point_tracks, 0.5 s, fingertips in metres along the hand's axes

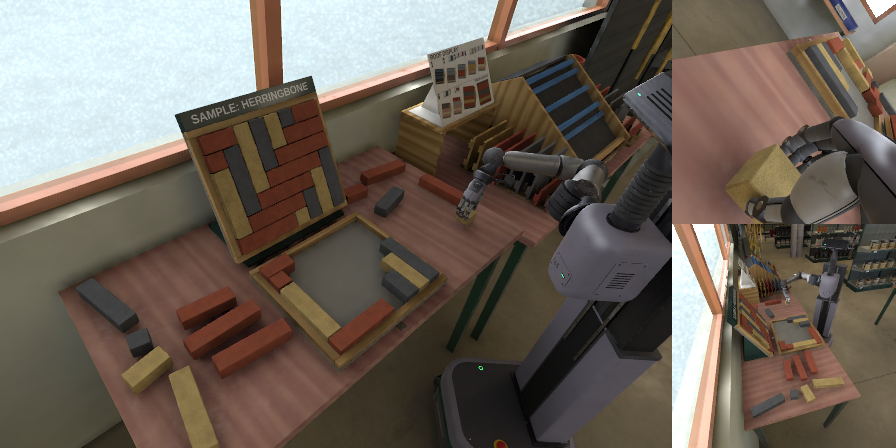R 461 -37 1391, -6 75 66, -67 46 -58, 42, tips 14 12 105, 17 67 105, 3 67 105, -10 66 102. Base. Camera 1720, 6 -75 -66
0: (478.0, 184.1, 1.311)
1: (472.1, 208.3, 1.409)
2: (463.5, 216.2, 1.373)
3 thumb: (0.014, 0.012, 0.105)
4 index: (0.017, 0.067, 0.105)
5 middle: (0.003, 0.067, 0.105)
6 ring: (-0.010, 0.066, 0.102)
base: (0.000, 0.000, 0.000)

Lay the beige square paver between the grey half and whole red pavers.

0: (465.9, 168.1, 1.262)
1: (460.4, 195.8, 1.353)
2: (451.6, 200.7, 1.329)
3 thumb: (0.016, 0.052, 0.090)
4 index: (0.017, 0.044, 0.100)
5 middle: (0.003, 0.054, 0.102)
6 ring: (-0.010, 0.061, 0.102)
